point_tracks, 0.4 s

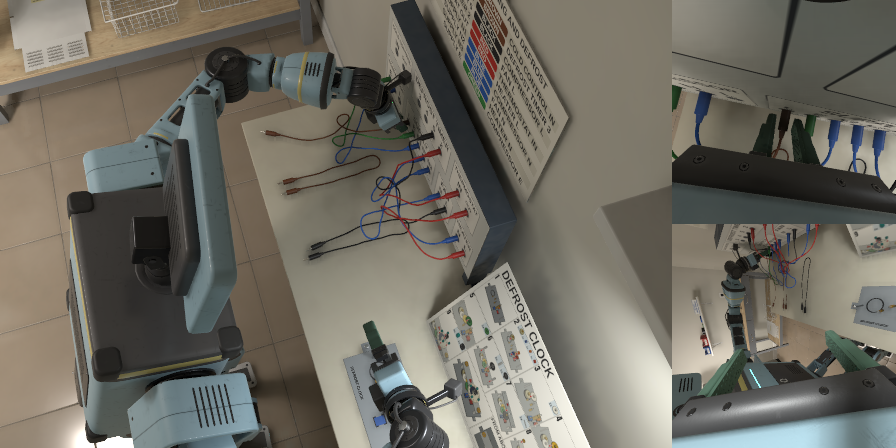R 83 225 1256, -22 -50 84, 39 74 54, 110. L 161 -254 1768, 47 26 85, 30 86 -42, 23. Base. Camera 1623, -2 -42 -91
0: (401.4, 397.5, 1.155)
1: (368.1, 325.5, 1.221)
2: (394.2, 372.9, 1.291)
10: (379.4, 102.4, 1.667)
11: (402.2, 128.4, 1.759)
12: (396.5, 114.8, 1.777)
base: (0.000, 0.000, 0.000)

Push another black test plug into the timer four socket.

0: (401.4, 397.5, 1.155)
1: (368.0, 325.5, 1.221)
2: (394.2, 372.8, 1.291)
10: (367.1, 102.7, 1.649)
11: (391.6, 129.3, 1.739)
12: (386.8, 115.2, 1.757)
